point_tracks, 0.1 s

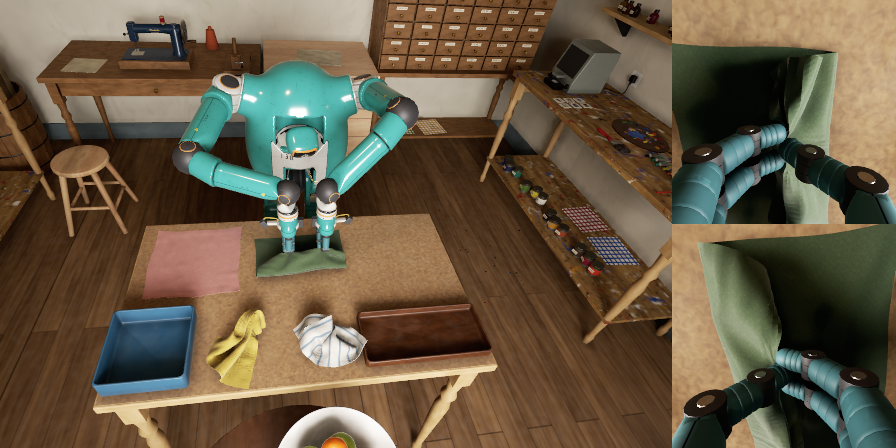R -150 81 1260, -6 72 69, -12 -69 71, 0, tips 0 -2 142, 12 2 144, -12 4 145. L -41 75 1278, -8 72 69, 14 69 -71, 0, tips 0 5 142, 12 -6 145, -12 -7 145. Base. Camera 1000, 7 -72 -69
0: (287.1, 221.1, 1.177)
1: (287.9, 250.7, 1.253)
2: (287.7, 246.1, 1.267)
3: (0.000, -0.002, 0.142)
4: (0.012, 0.002, 0.144)
5: (-0.012, 0.004, 0.145)
10: (324.7, 219.3, 1.195)
11: (322.6, 248.5, 1.271)
12: (321.9, 244.0, 1.285)
13: (0.000, 0.005, 0.142)
14: (0.012, -0.006, 0.145)
15: (-0.012, -0.007, 0.145)
base: (0.000, 0.000, 0.000)

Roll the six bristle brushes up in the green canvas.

0: (287.2, 221.5, 1.185)
1: (288.0, 251.0, 1.260)
2: (287.8, 246.3, 1.275)
3: (0.000, 0.004, 0.139)
4: (0.012, -0.001, 0.143)
5: (-0.012, -0.002, 0.142)
10: (324.4, 219.4, 1.203)
11: (322.3, 248.6, 1.278)
12: (321.5, 243.9, 1.293)
13: (0.000, -0.001, 0.140)
14: (0.012, -0.001, 0.142)
15: (-0.012, -0.001, 0.142)
